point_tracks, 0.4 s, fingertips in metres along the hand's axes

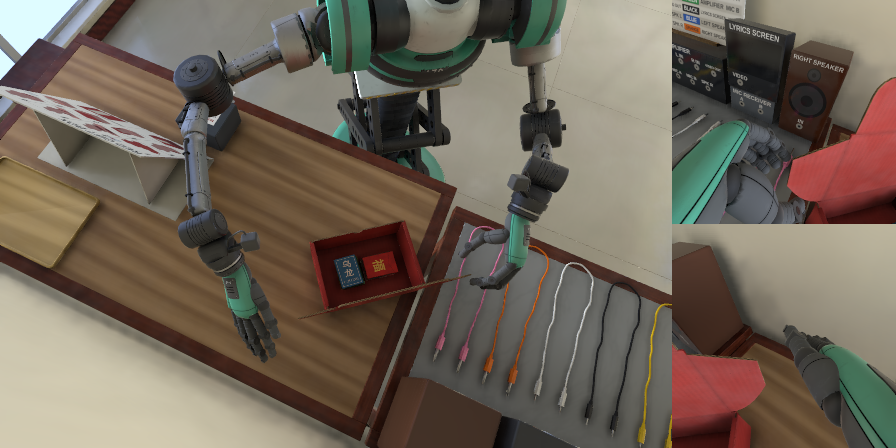R -104 157 800, 63 25 73, -12 97 -22, 28, tips 55 104 74, 27 141 101, 4 153 102, -17 144 97, -40 123 85. L 272 86 814, -69 44 57, -30 -89 33, 43, tips 15 -18 124, 21 -76 125, 4 -76 125, -12 -76 121, -27 -78 109. Base. Camera 975, 3 -33 -94
0: (232.5, 295.4, 0.712)
1: (284.1, 290.3, 0.805)
2: (280.5, 314.9, 0.795)
3 thumb: (0.055, 0.104, 0.074)
4 index: (0.027, 0.141, 0.101)
5 middle: (0.004, 0.153, 0.102)
6 ring: (-0.017, 0.144, 0.097)
7 little: (-0.040, 0.123, 0.085)
10: (527.9, 240.9, 0.746)
11: (463.9, 251.6, 0.824)
12: (476.9, 280.7, 0.804)
13 thumb: (0.015, -0.018, 0.124)
14 index: (0.021, -0.076, 0.125)
15 middle: (0.004, -0.076, 0.125)
16 ring: (-0.012, -0.076, 0.121)
17 little: (-0.027, -0.078, 0.109)
base: (0.000, 0.000, 0.000)

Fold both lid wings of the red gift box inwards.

0: (253.9, 312.1, 0.696)
1: (307.6, 299.5, 0.783)
2: (308.6, 325.1, 0.769)
4 index: (0.027, 0.144, 0.097)
7 little: (-0.040, 0.122, 0.086)
10: (515.9, 246.6, 0.740)
11: (450.5, 259.4, 0.807)
12: (465.9, 288.5, 0.791)
